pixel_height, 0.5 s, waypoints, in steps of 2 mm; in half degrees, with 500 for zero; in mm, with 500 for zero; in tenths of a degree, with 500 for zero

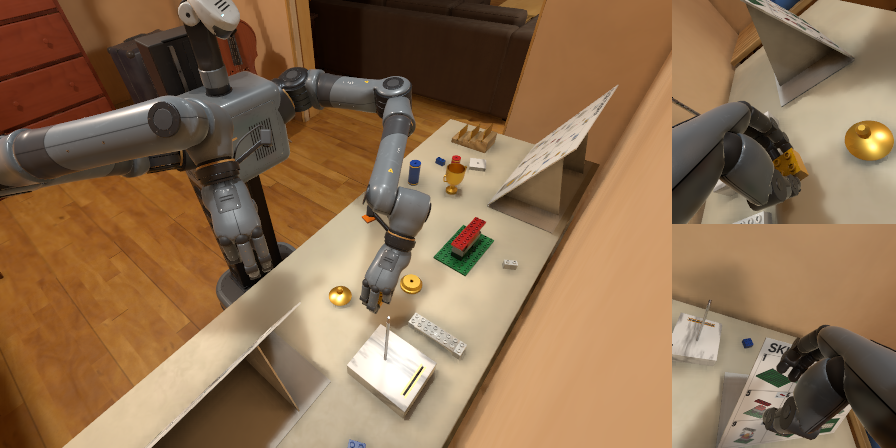R -162 447 384, 1 100 -1, 35 -1 -94, 44, tips 17 17 123, 26 77 124, 6 77 125, -13 40 66. L 51 679 445, -2 100 -3, 52 3 85, 25, tips 16 -26 123, 25 -68 124, 6 -68 124, -13 -42 57. Base. Camera 1512, -4 70 71, 100 6 0

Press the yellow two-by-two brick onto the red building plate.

R256253533t500500500i500500500m500500500r500501499 L420257433500434500485t505464485i498519494m500519493r500501500 B500500500
